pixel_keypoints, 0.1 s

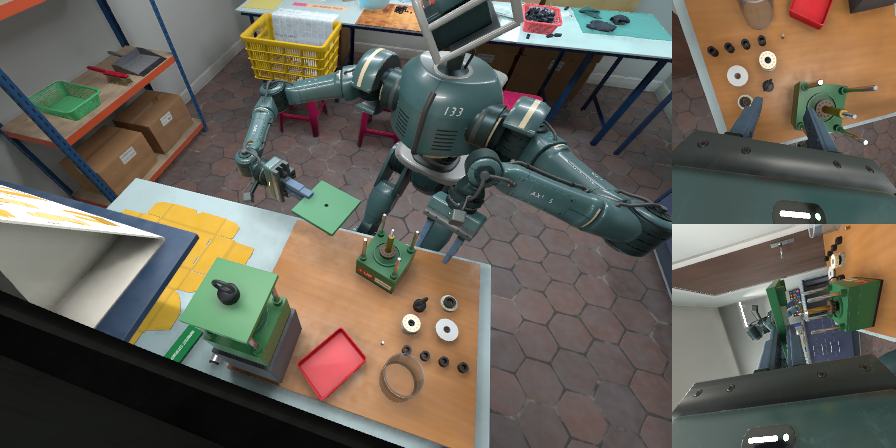R -70 -68 751, 81 47 -34, 0 58 81, 9. L 223 57 688, -26 78 57, -73 -54 41, 58. Base. Camera 816, -1 -59 -81

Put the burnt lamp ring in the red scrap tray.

R436427500471454505472461495 L602451501564499508589530503 B500500500
